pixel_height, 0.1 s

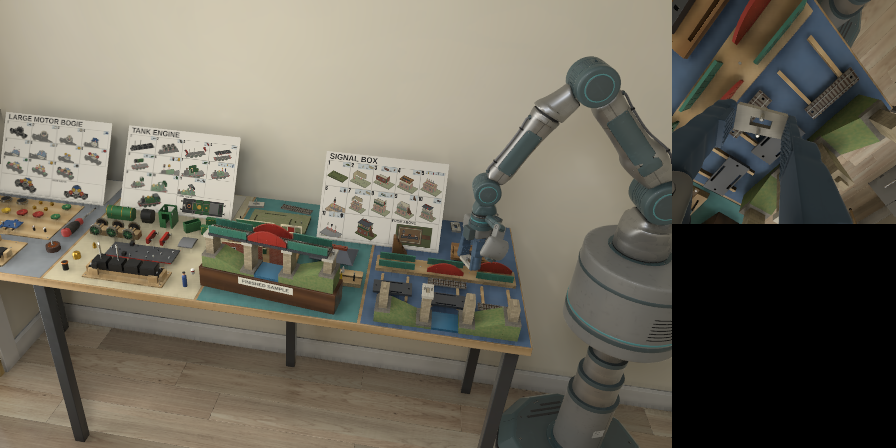R 458 986 1432, 2 100 -5, 31 -5 -95, 57. Base. Camera 1102, 3 52 86, 100 -5 0

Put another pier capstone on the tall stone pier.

R473272126499518500490
